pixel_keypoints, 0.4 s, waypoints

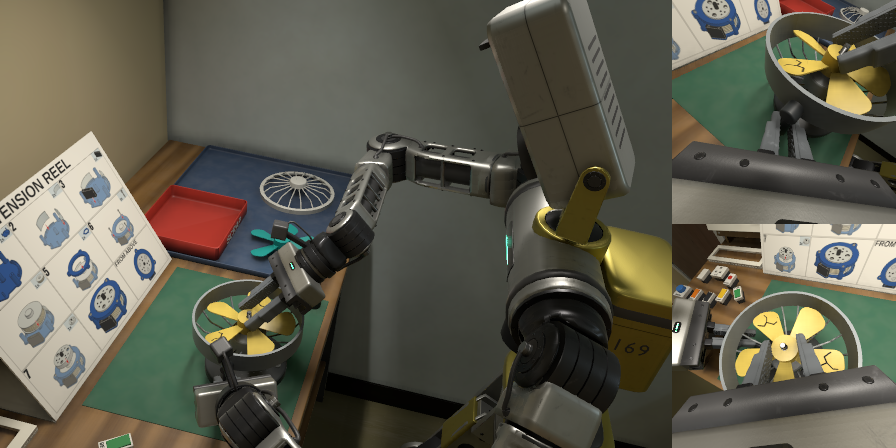R -139 146 989, -77 62 11, -34 -56 75, 34. L -172 248 949, -32 0 95, 94 -8 32, 12. Base. Camera 1670, 12 -82 -56

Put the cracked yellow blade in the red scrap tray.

R471557494417638498410611491 L402767502396735499383738503
